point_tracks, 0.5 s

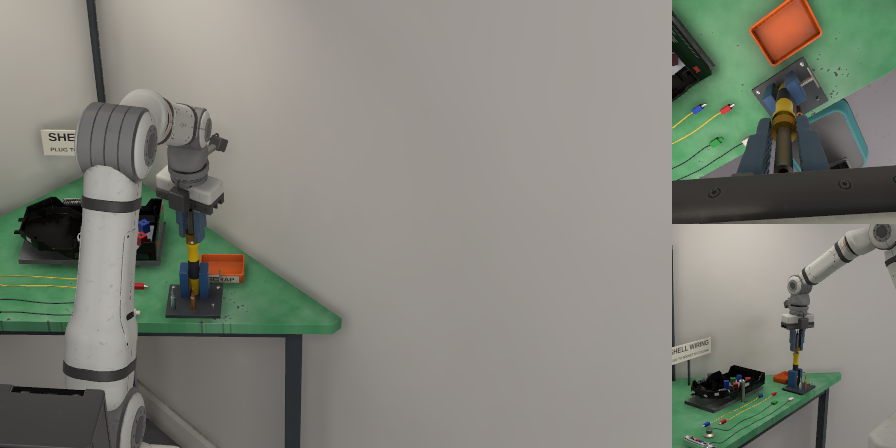R -258 14 2002, -4 79 62, 89 30 -33, 22. Camera 1409, 3 -79 -62
0: (188.2, 176.6, 1.928)
1: (181.0, 227.6, 2.009)
2: (200.8, 234.7, 1.995)

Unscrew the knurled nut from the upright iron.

0: (188.9, 176.4, 1.927)
1: (186.9, 232.9, 1.996)
2: (196.0, 228.5, 2.007)
